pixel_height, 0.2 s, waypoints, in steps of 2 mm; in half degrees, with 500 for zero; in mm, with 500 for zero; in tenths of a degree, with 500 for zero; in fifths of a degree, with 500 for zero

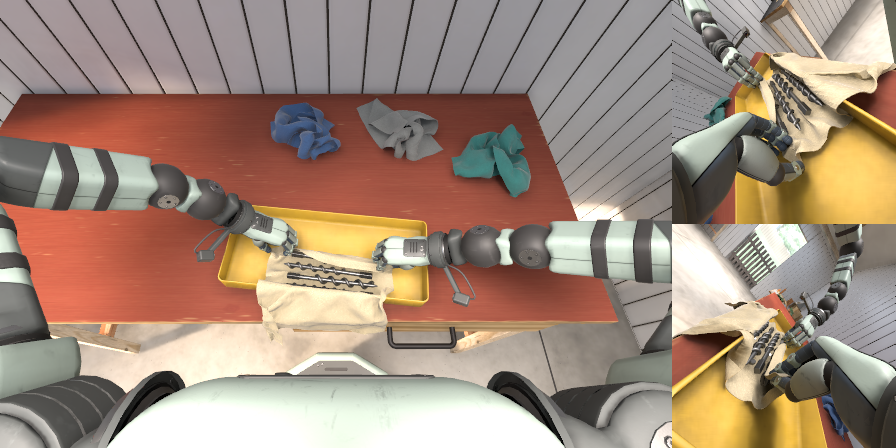R 91 624 234, -37 92 11, -92 -38 8, 0, tips 12 35 102, 18 40 105, 3 40 105, -11 38 102. L -127 642 276, 1 100 0, -100 1 6, 26, tips 12 -20 104, 17 -59 105, 4 -59 105, -10 -59 102. Base. Head 0 62. Camera 1515, 0 88 47, 100 0 0

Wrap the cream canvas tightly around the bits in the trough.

R380264447t506532480i496476485m501487492r500500500 L276249436500500500501t500500500i500500500m499500500r500500500 B500500500 E501499
